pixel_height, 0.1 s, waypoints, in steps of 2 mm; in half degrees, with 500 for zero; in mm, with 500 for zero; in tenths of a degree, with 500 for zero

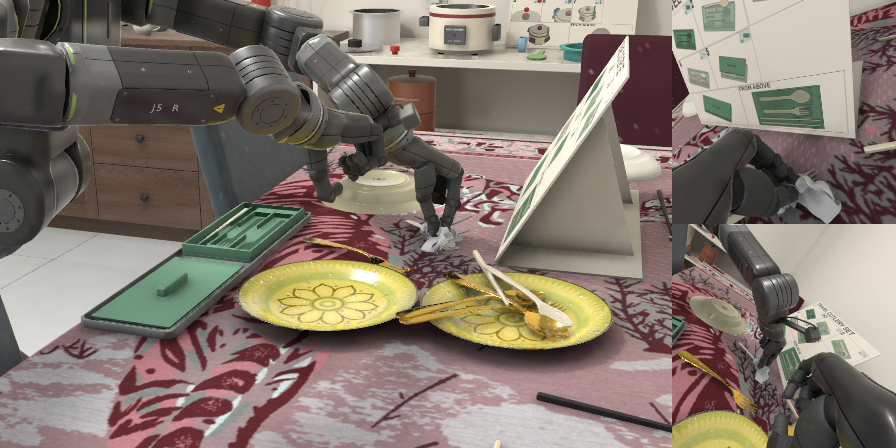R 13 309 1048, 22 94 27, 60 -34 72, 9, tips 18 30 106, 18 64 108, 7 44 74, -10 41 66, -22 39 60. L 147 419 1230, 7 99 -15, -91 0 -42, 0, tips 16 -38 126, 25 -49 125, 6 -47 126, -10 -43 56, -22 -42 51. Base. Camera 1197, 0 32 95, 100 1 0

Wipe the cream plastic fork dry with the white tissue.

R348189444500501501499t500500499i500500500m500500499r500500500l500500500 L439233384500501500500t500487496i498506497m500505497r500500500l501501500 B500500500
